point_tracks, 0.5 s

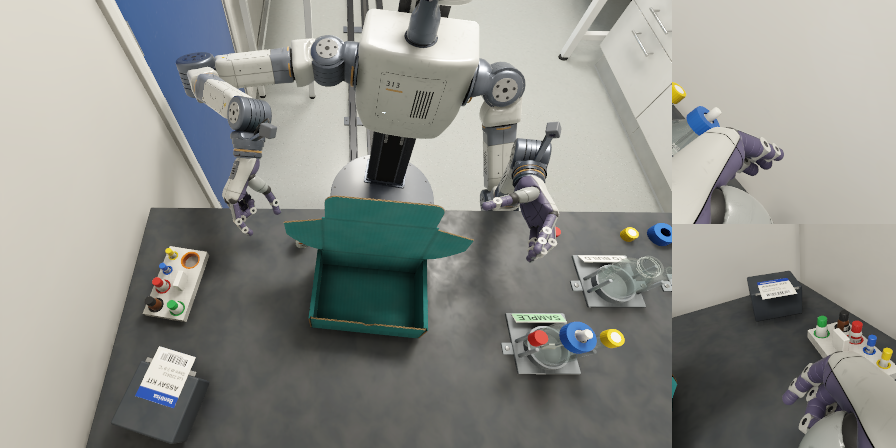R -162 -9 811, 43 77 47, -72 61 -34, 41, tips 15 9 124, 15 85 125, 6 44 74, -10 40 66, -21 39 60. L 324 5 683, -81 47 -34, -58 -69 43, 96, tips 15 12 123, 21 -106 124, 4 -106 125, -13 -107 122, -28 -104 102. Base. Camera 1638, 1 -46 -89
0: (230.1, 173.4, 0.754)
1: (271.9, 210.8, 0.821)
2: (250.1, 227.5, 0.801)
3: (0.015, 0.009, 0.124)
4: (0.015, 0.085, 0.125)
5: (0.006, 0.044, 0.074)
6: (-0.010, 0.040, 0.066)
7: (-0.021, 0.039, 0.060)
10: (551.0, 197.1, 0.725)
11: (487.2, 204.8, 0.708)
12: (536.7, 248.6, 0.658)
13: (0.015, 0.012, 0.123)
14: (0.021, -0.106, 0.124)
15: (0.004, -0.106, 0.125)
16: (-0.013, -0.107, 0.122)
17: (-0.028, -0.104, 0.102)
base: (0.000, 0.000, 0.000)

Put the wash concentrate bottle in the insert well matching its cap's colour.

0: (253.9, 165.6, 0.768)
1: (294.6, 200.0, 0.838)
2: (275.8, 217.9, 0.816)
3: (0.015, 0.008, 0.124)
7: (-0.021, 0.040, 0.059)
10: (551.0, 197.1, 0.725)
11: (487.2, 204.9, 0.708)
12: (536.7, 248.6, 0.658)
